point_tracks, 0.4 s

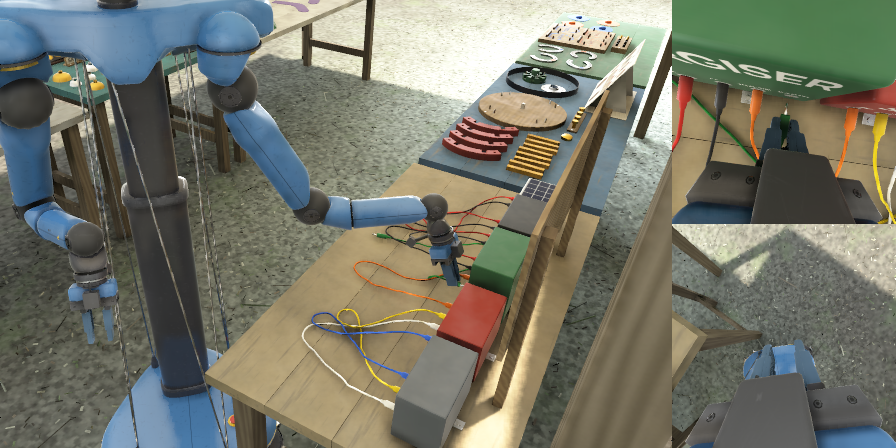R -529 251 1295, 7 98 20, -97 12 -23, 30. L 324 153 1587, 31 88 37, -49 48 -73, 13. Base. Camera 1079, 4 -82 -57
0: (91.7, 283.5, 1.271)
1: (111.6, 332.6, 1.301)
2: (88.1, 336.2, 1.290)
10: (442.0, 240.7, 1.542)
11: (450.3, 281.6, 1.575)
12: (454.4, 275.1, 1.599)
base: (0.000, 0.000, 0.000)

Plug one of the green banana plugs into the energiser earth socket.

0: (91.9, 283.4, 1.271)
1: (111.9, 332.6, 1.301)
2: (88.3, 336.1, 1.290)
10: (444.2, 242.4, 1.539)
11: (453.0, 282.0, 1.577)
12: (455.5, 278.0, 1.591)
